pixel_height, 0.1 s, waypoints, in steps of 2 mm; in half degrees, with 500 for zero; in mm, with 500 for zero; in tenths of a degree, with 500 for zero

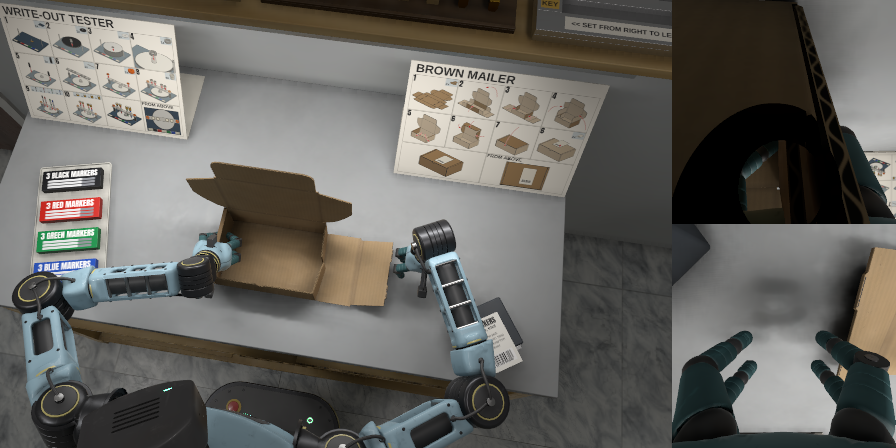R 169 1297 349, 0 100 0, -99 0 16, 65, tips 19 -40 131, 19 41 131, -19 39 130, -19 -40 131. L -289 1319 422, 6 81 59, -99 -2 13, 4, tips 18 9 129, 19 -11 128, -19 -12 128, -19 9 128. Base. Camera 2165, -2 94 33, 100 2 0

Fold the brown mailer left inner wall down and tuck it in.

R419267433500499501499t500499500i500500500m500500500r500500500 L224243415505501499496t500491497i500511496m500512496r500484493 B500500500
